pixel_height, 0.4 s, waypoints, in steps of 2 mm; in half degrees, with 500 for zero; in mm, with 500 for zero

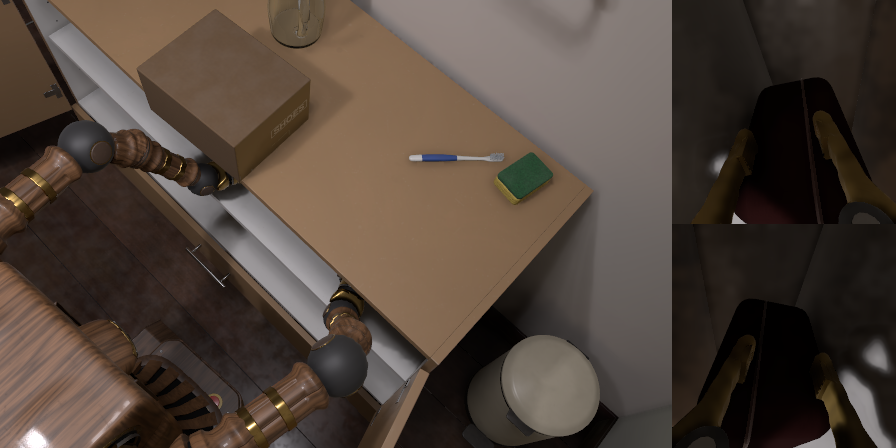R 180 1204 524, 40 12 91, -9 99 -9, 62. L -24 1203 732, 89 12 43, 9 -99 9, 63. Camera 1846, 7 91 42, 100 -7 0

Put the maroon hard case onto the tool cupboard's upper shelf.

R377244326501496500507 L279146327500504499507
